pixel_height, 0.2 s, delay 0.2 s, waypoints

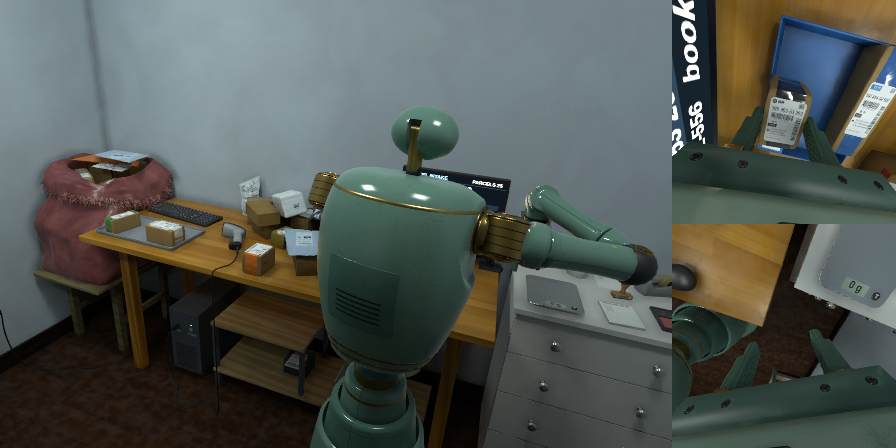R 602 557 1151, 0 100 0, 98 0 22, 67. L 402 658 1532, 2 100 8, -35 8 -93, 52. Base. Camera 786, 2 37 93, 100 -6 0

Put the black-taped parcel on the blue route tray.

R525265228 L426248094501500500484 B500500500
